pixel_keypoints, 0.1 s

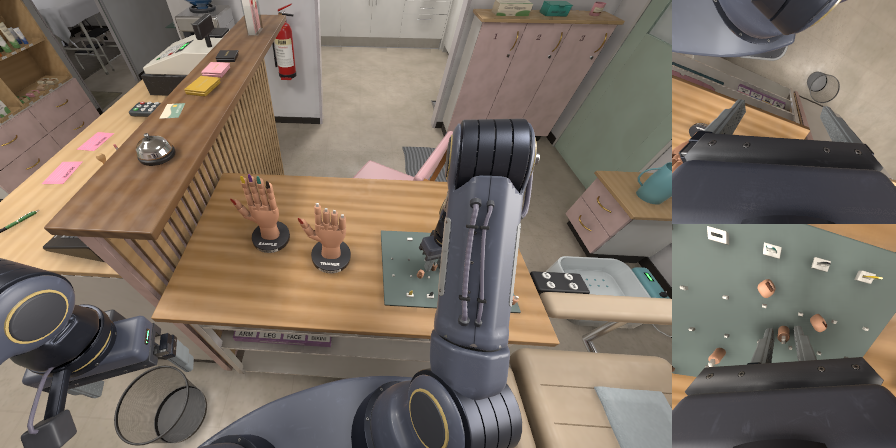R 284 119 835, 0 65 76, -97 19 -16, 29. L -274 212 406, 0 65 76, -96 21 -18, 110. Camera 738, 0 -65 -76

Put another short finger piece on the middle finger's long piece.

R608522500600559497594560503 L250681500
